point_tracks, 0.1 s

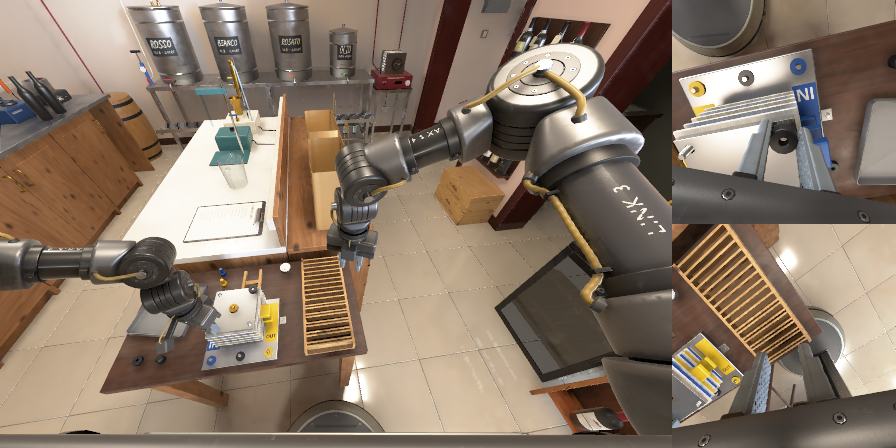R 37 105 587, 0 70 72, 97 19 -18, 30. L -351 288 621, 0 70 72, -95 -21 21, 26. Base. Head 0 46. Camera 1616, 0 -70 -72
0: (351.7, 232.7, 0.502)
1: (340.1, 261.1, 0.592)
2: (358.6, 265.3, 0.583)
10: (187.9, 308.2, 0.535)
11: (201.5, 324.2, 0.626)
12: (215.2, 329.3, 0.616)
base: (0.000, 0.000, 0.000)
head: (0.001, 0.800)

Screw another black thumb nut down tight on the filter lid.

0: (351.9, 232.5, 0.502)
1: (340.3, 261.0, 0.593)
2: (358.7, 265.1, 0.584)
10: (189.2, 307.3, 0.537)
11: (208.1, 323.0, 0.628)
12: (210.5, 328.9, 0.617)
head: (0.000, 0.800)
